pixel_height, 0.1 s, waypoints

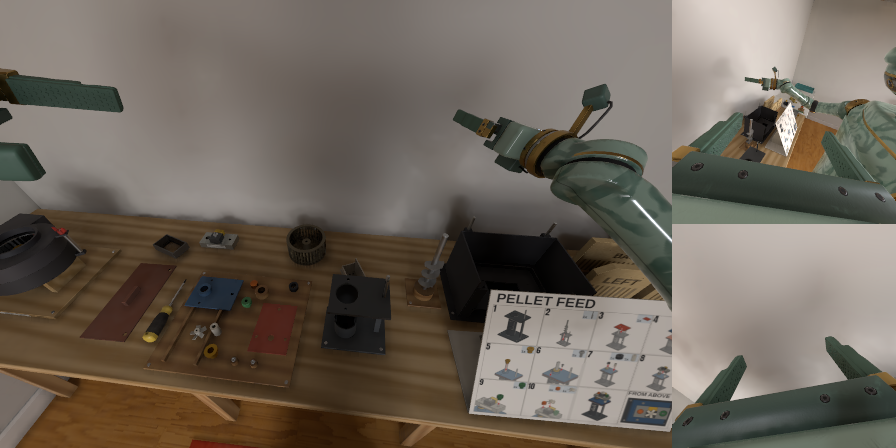R 283 188 487, -25 6 97, 93 30 22, 110. L -202 73 193, 97 16 19, 19 0 -98, 110. Base. Camera 698, 0 67 74, 100 0 0

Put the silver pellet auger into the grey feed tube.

R456188373444500473500 L065122625500500501500 B500500500
